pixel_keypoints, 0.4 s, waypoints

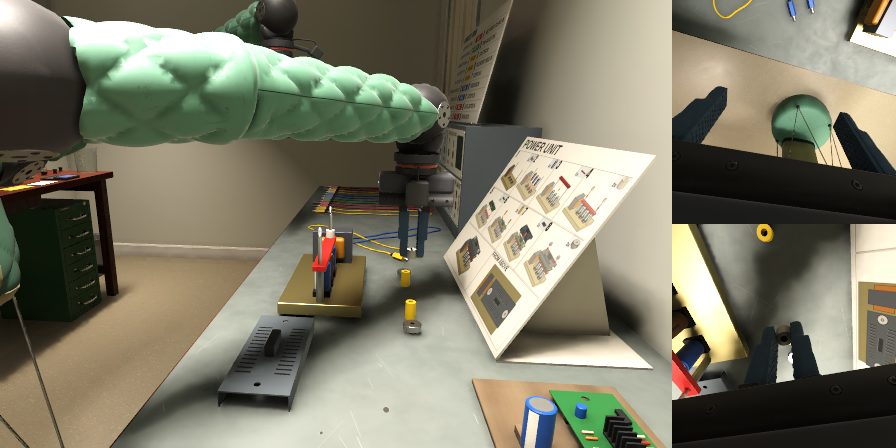R 121 39 712, -1 97 24, 100 4 -8, 15. L -128 -247 1000, -1 97 24, -4 24 -97, 110. Camera 1107, 1 -97 -24

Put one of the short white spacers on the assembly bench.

R575491525565596524578598525 L442250500438335500447335500
